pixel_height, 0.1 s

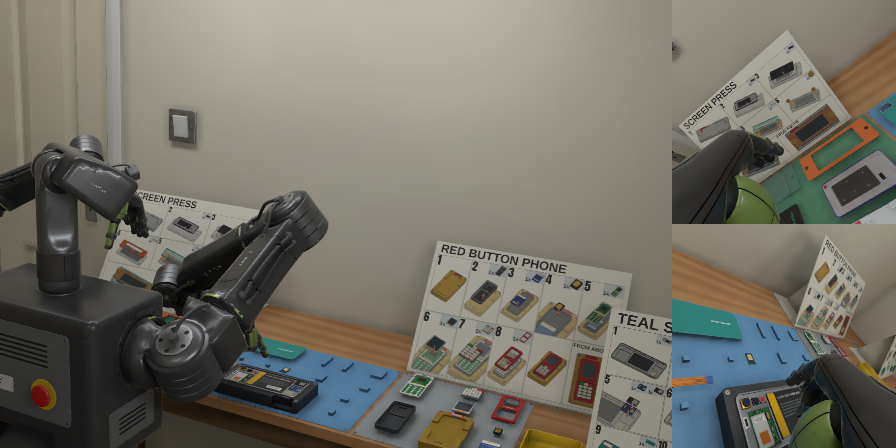R -155 662 1452, 19 98 7, 91 -20 35, 60, tips 15 -3 125, 15 99 125, 6 43 74, -10 40 66, -21 39 60. L -432 480 1651, 0 100 0, -41 0 -91, 96, tips 15 12 123, 21 -106 124, 4 -106 125, -13 -107 122, -28 -104 102. Base. Camera 726, 1 25 97, 100 -6 0

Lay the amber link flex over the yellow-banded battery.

R239354068500494501486t500510496i500488496m500500500r500500500l500500500 L126237246500500500500 B500500500
